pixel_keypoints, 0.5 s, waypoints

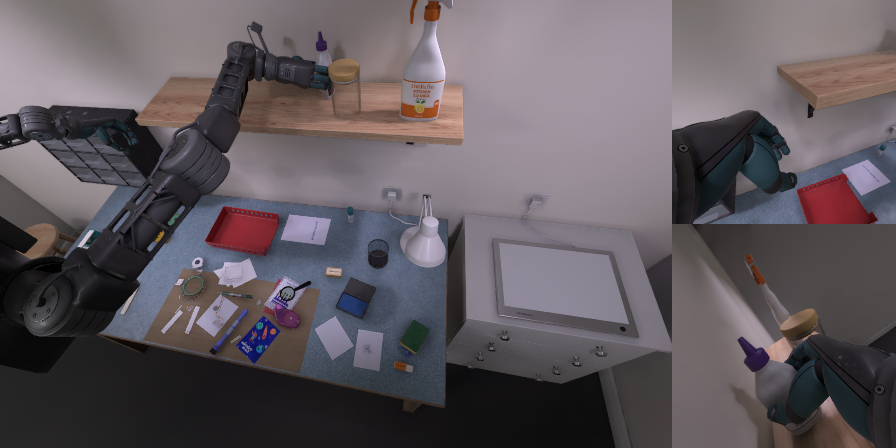R -31 -429 893, 68 -31 66, 70 54 -46, 43, tips 15 13 124, 21 70 125, 4 74 125, -13 77 121. L -670 -256 1049, 56 55 63, -22 82 -52, 29, tips 15 -25 125, 21 -69 125, 4 -69 125, -12 -69 122. Base. Camera 1181, -10 -57 -82

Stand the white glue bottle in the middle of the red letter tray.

R443260461470256465482262475t502529493i500484496m500491498r500497500 L257340500292387502298376498i500500500m500500500r500500500 B500500500
